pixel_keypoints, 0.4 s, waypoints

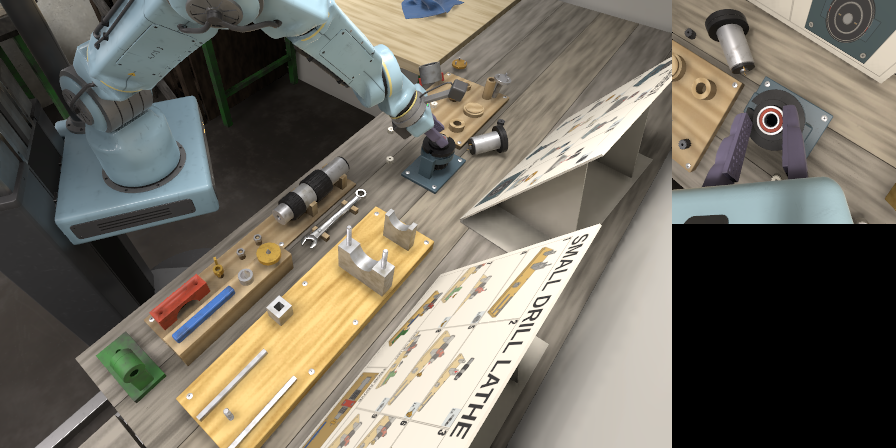R 200 -162 818, 71 43 56, 1 79 -62, 33. Base. Camera 636, -2 -62 -78

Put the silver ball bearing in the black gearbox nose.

R564314492602356493606383493 B500500500
